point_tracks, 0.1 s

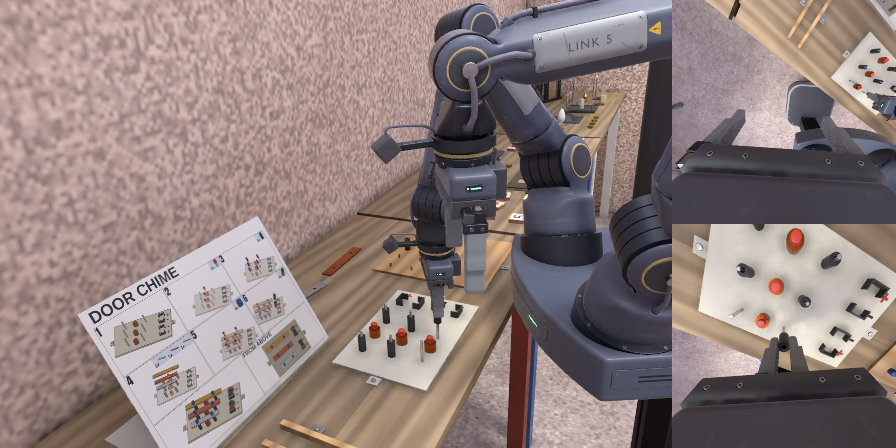R 203 169 1072, 9 92 38, 1 -38 93, 14. L 152 40 640, 9 92 38, 2 -38 92, 110. Base. Camera 651, -9 -92 -38
0: (434.9, 253.2, 1.026)
1: (437.7, 311.6, 1.056)
2: (435.0, 302.7, 1.087)
10: (462.3, 159.9, 0.595)
11: (452.5, 234.9, 0.700)
12: (474.3, 283.0, 0.580)
base: (0.000, 0.000, 0.000)

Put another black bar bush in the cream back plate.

0: (435.2, 262.4, 1.034)
1: (437.4, 318.2, 1.069)
2: (435.7, 312.8, 1.088)
10: (462.0, 160.0, 0.595)
11: (452.4, 235.1, 0.700)
12: (474.1, 283.1, 0.580)
